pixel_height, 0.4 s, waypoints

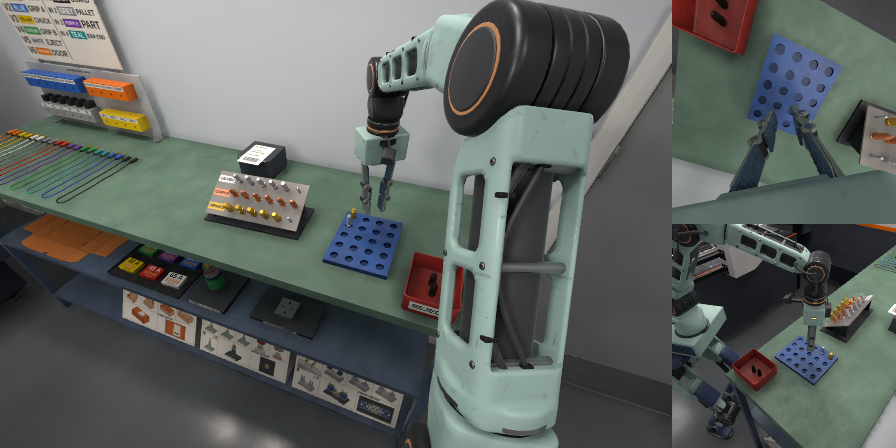R 91 445 580, -1 100 -1, -95 -1 -30, 27. Base. Camera 562, 0 66 75, 100 0 0

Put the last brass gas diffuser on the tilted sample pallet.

R355195091501500500500 B500500500
